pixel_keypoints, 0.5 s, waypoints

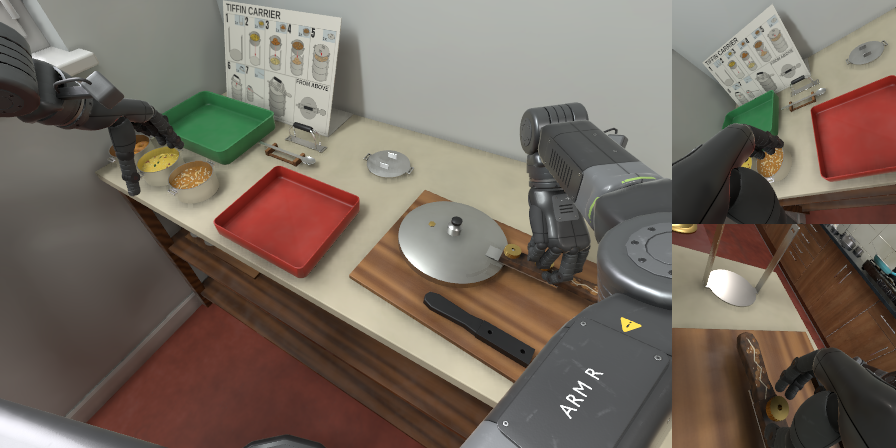R 359 63 575, 6 66 75, 11 74 -66, 35, tips 15 22 124, 23 72 125, 6 71 125, -10 40 66, -21 39 60. L -288 -97 536, 6 66 74, -22 74 -64, 96, tips 15 12 123, 21 -106 124, 4 -106 125, -13 -107 122, -28 -104 102. Base. Camera 1368, -7 -66 -75

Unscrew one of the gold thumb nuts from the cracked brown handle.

R740481502700538496715569508t500507500i500496501m500494500r500500499l501500500 L279301500298444500339377500 B500500500
